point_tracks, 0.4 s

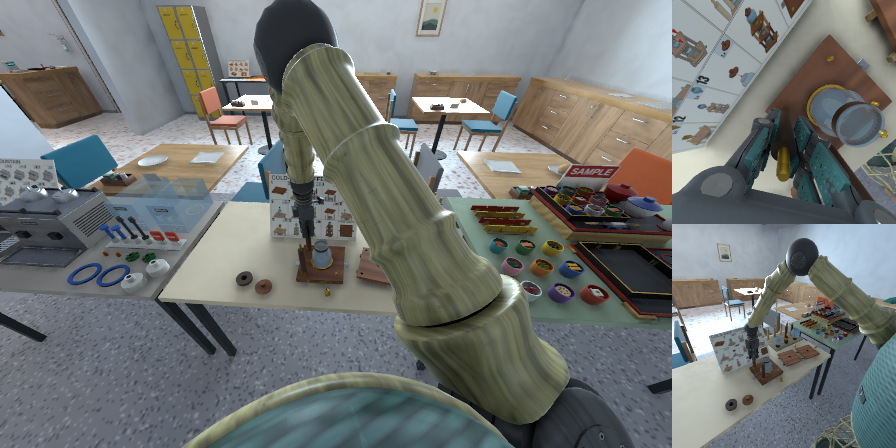R -120 27 936, -1 75 66, 34 62 -71, 22. Base. Head -27 41. Camera 772, 0 -76 -65
0: (303.8, 206.5, 0.857)
1: (305.1, 226.4, 0.950)
2: (307.5, 232.8, 0.921)
base: (0.000, 0.000, 0.000)
head: (-0.468, 0.714)

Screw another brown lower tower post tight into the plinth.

0: (304.4, 205.9, 0.856)
1: (301.7, 226.9, 0.945)
2: (312.4, 231.0, 0.926)
